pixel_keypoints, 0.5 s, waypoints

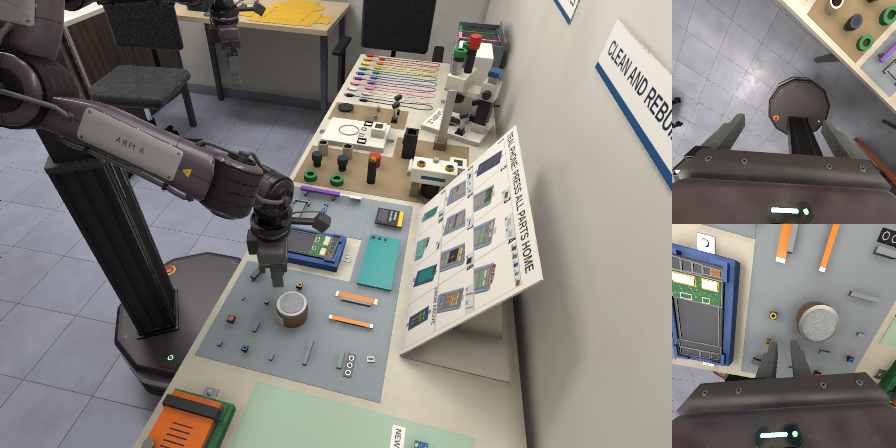R -112 100 763, -2 74 68, 7 68 -73, 18. L -274 -408 1050, -2 74 68, 31 65 -70, 110. Base. Camera 652, 2 -74 -68

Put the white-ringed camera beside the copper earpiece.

R420538496431590496424613497 L390198500400285500394257500 B500500500
